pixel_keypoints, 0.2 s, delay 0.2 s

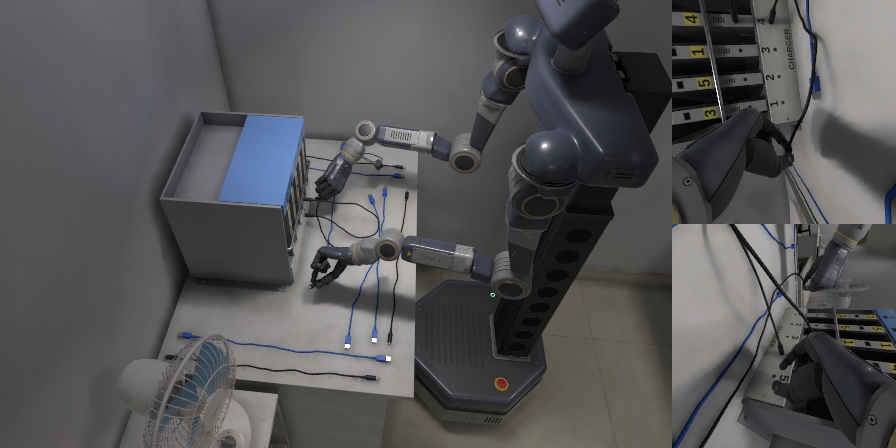R -53 -93 1596, -72 43 55, -7 73 -68, 9, tips 14 29 125, 15 64 125, 6 44 74, -10 40 66, -22 39 60. L -51 154 1389, -57 80 17, 67 58 -47, 0, tips 14 -36 124, 16 -58 126, 7 -44 66, -10 -42 59, -22 -40 53. Base. Camera 1234, -2 -64 -77

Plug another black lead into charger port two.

R510427501482448502482461498t500500500i499500500m500500500r500500499l500500500 L516519514486562526484558524t501493498i501506498m500500501r500500501l500500500 B500500500
